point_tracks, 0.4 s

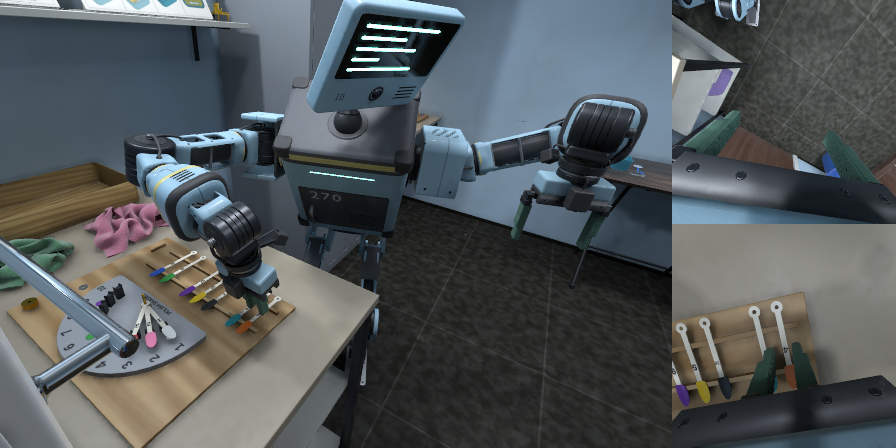R -161 166 694, 4 76 65, 85 32 -43, 22. L 409 25 647, -7 86 50, 98 15 -12, 110. Base. Camera 548, 7 -86 -50
0: (243.5, 264.2, 0.616)
1: (248.9, 299.7, 0.703)
2: (264.1, 308.2, 0.685)
10: (575.0, 177.6, 0.587)
11: (584.7, 241.1, 0.639)
12: (513.0, 230.9, 0.654)
base: (0.000, 0.000, 0.000)

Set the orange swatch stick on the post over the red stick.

0: (243.4, 267.1, 0.619)
1: (249.0, 302.1, 0.706)
2: (264.0, 310.7, 0.688)
10: (575.0, 177.6, 0.587)
11: (584.6, 241.1, 0.639)
12: (512.9, 230.9, 0.655)
